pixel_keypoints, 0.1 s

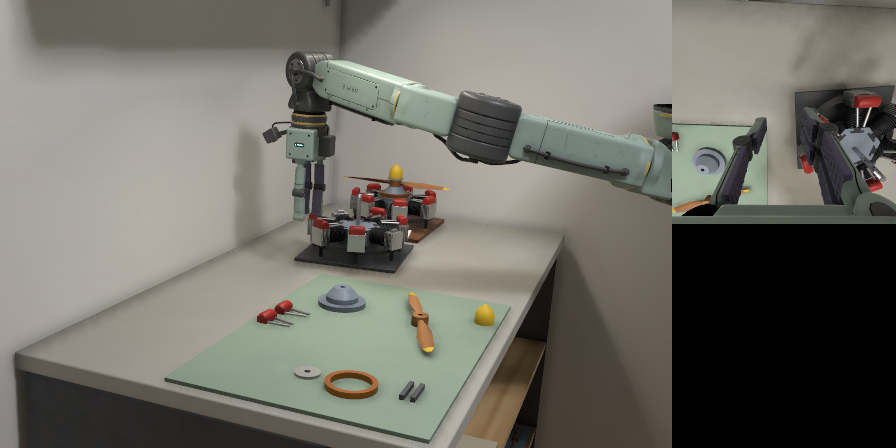R -56 -30 1489, -5 97 24, 34 -21 92, 44. Base. Camera 442, 5 -97 -24

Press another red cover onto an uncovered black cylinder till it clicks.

R464390457454496457469485458 B500500500
